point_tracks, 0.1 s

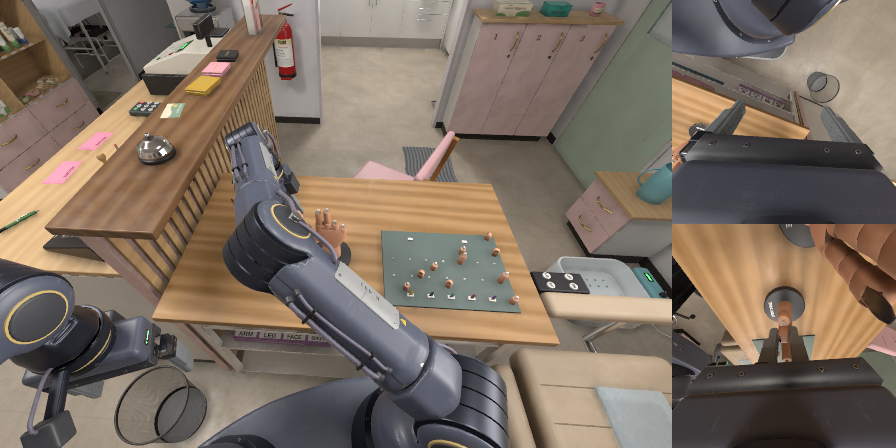R -99 -26 746, 37 63 69, 7 -76 65, 16. L -274 212 405, 0 65 76, -96 21 -18, 110. Camera 738, 0 -65 -76
0: (272.7, 179.0, 0.663)
1: (295.8, 218.0, 0.734)
2: (298.0, 207.9, 0.757)
10: (84.3, 345.8, 0.314)
11: (89.0, 388.3, 0.394)
12: (189.1, 360.5, 0.417)

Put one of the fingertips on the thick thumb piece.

0: (276.1, 184.2, 0.674)
1: (299.0, 219.9, 0.749)
2: (300.2, 214.2, 0.762)
10: (84.5, 345.7, 0.315)
11: (89.0, 388.3, 0.394)
12: (189.2, 360.3, 0.417)
